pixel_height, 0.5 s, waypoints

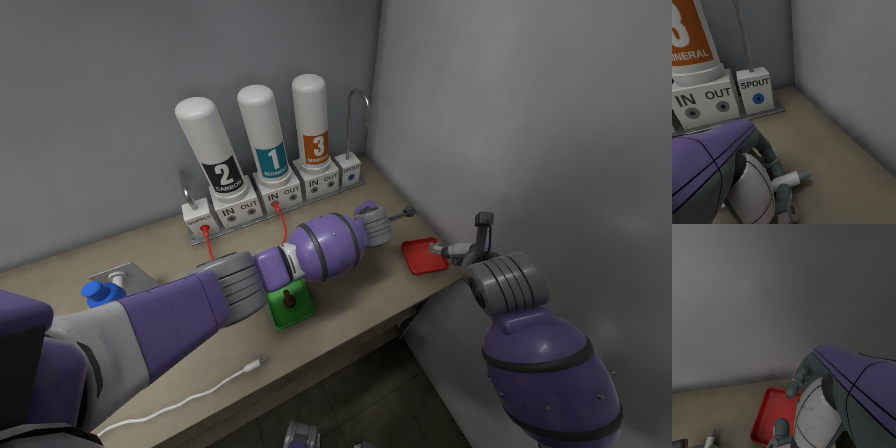R 227 458 297, -43 66 62, 90 34 26, 15, tips 17 26 106, 17 68 108, 6 43 74, -10 40 66. L 127 581 450, 42 89 18, 41 -1 -91, 0, tips 18 -36 106, 18 -58 107, 6 -44 63, -10 -42 57. Base. Head 14 52. Camera 589, 0 79 61, 100 0 0

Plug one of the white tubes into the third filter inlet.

R441245130500500500501t500500500i500500500m500500500r500500500 L370217034497487494501t502487493i503514492m500499498r500499498 B500500500 E500499
